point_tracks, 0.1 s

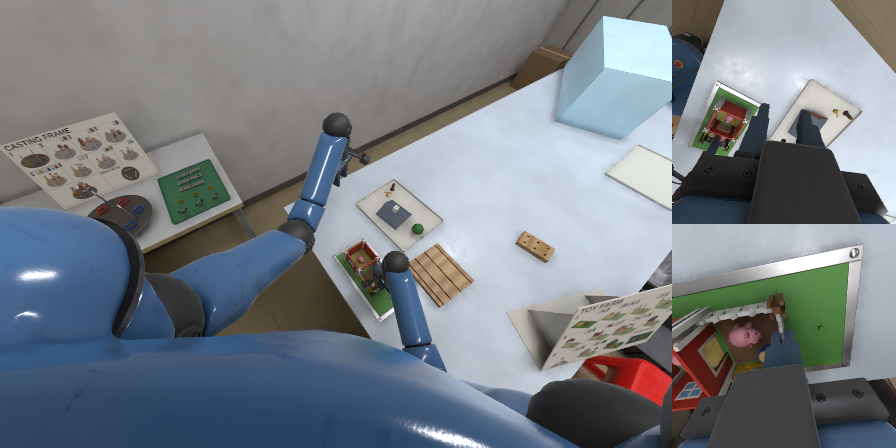R 177 235 855, 0 53 85, 56 70 -44, 3. L 13 -166 808, 5 43 90, 53 -78 34, 36. Base. Camera 893, 0 -53 -85
0: (387.8, 274.0, 0.753)
1: (379.5, 282.1, 0.860)
2: (383.4, 287.1, 0.850)
10: (337.5, 153.6, 0.700)
11: (342.7, 171.7, 0.818)
12: (334.5, 182.7, 0.799)
base: (0.000, 0.000, 0.000)

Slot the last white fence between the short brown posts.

0: (387.7, 274.1, 0.753)
1: (378.2, 280.5, 0.864)
2: (384.7, 288.8, 0.847)
10: (337.5, 153.5, 0.700)
11: (342.8, 171.7, 0.818)
12: (334.6, 182.7, 0.799)
